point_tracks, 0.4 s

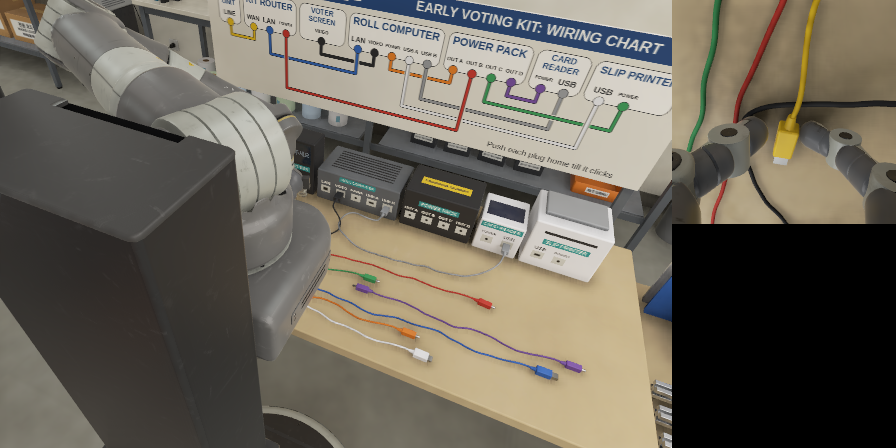R -129 2 1120, -1 76 64, 6 -64 76, 23, tips 0 -24 176, 30 127 155, 0 22 178, -30 125 157. Base. Camera 775, 6 -75 -66
0: (282.2, 185.9, 1.043)
1: (284.1, 229.2, 1.104)
2: (286.6, 218.6, 1.136)
3: (0.000, -0.024, 0.176)
4: (0.030, 0.127, 0.155)
5: (0.000, 0.022, 0.178)
6: (-0.030, 0.125, 0.157)
base: (0.000, 0.000, 0.000)

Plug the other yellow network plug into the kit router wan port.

0: (284.3, 176.9, 1.025)
1: (286.2, 221.8, 1.085)
2: (288.8, 211.0, 1.119)
3: (0.000, -0.025, 0.176)
4: (0.030, 0.135, 0.143)
5: (0.000, 0.023, 0.178)
6: (-0.030, 0.126, 0.156)
